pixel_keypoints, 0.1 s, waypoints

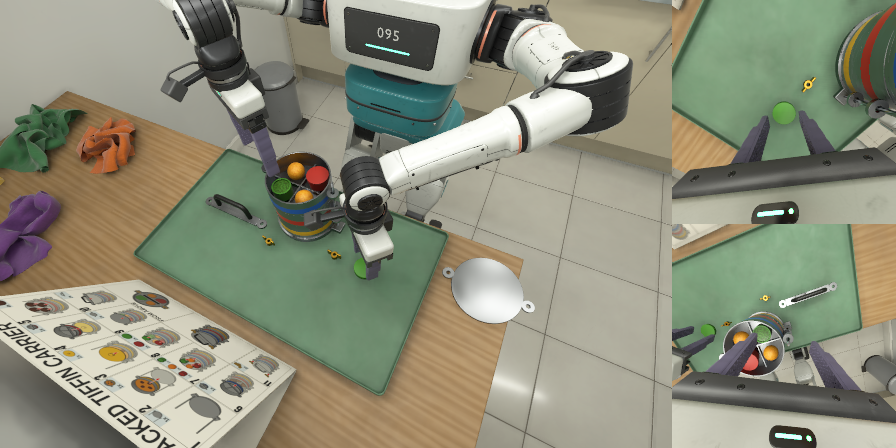R -153 -142 659, 8 52 85, -58 -67 47, 98. L 62 76 687, 8 51 86, -34 -79 51, 55. Base. Camera 679, -7 -51 -85

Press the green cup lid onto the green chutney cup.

R374331549416425543379379540 L528511500522531500536576500 B500500500
